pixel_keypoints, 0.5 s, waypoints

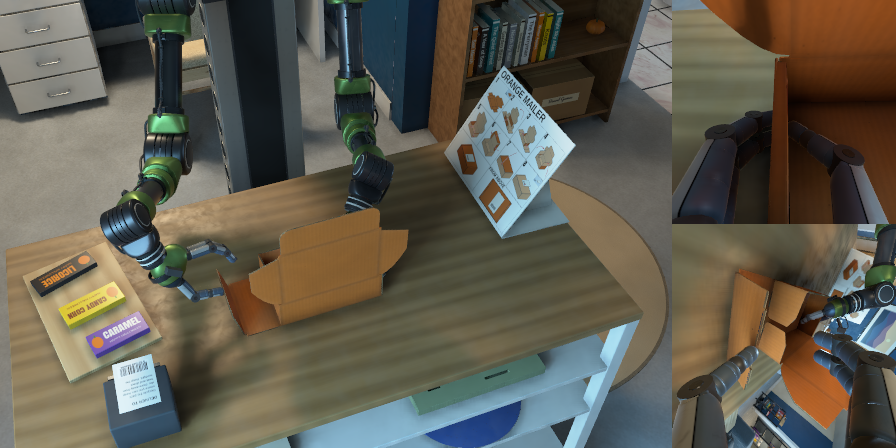R -239 106 1528, 84 19 50, 31 -94 -16, 61, tips 0 -38 145, 12 40 147, -12 40 147. L 83 116 1628, 30 95 2, -95 30 -12, 3, tips 0 10 143, 12 -12 145, -12 -9 144. Base. Camera 1241, -2 -72 -70

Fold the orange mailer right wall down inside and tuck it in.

R332561501381603501393545500t500493500i500500500m500500500 L519503503532580502538576502t500477487i500520491m500515493 B500500500
